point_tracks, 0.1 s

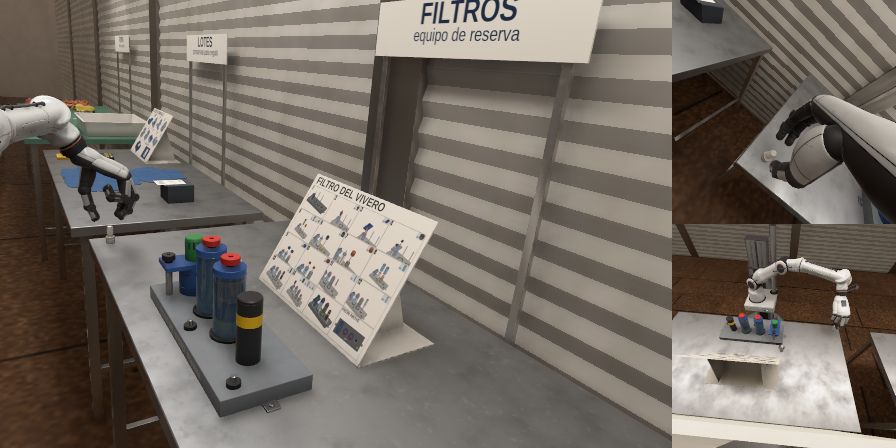R -626 -30 1343, -9 95 29, 74 -13 66, 41, tips 21 35 176, 34 98 178, 9 98 178, -14 57 94, -30 55 85. Base. Camera 507, 9 -95 -29
0: (104.8, 168.8, 1.308)
1: (94.7, 213.2, 1.322)
2: (118.2, 210.7, 1.363)
3: (0.021, 0.035, 0.176)
4: (0.034, 0.098, 0.178)
5: (0.009, 0.098, 0.178)
6: (-0.014, 0.057, 0.094)
7: (-0.030, 0.055, 0.085)
base: (0.000, 0.000, 0.000)

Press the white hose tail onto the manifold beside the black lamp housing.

0: (104.7, 168.8, 1.308)
1: (94.6, 213.2, 1.322)
2: (118.1, 210.6, 1.363)
3: (0.021, 0.034, 0.176)
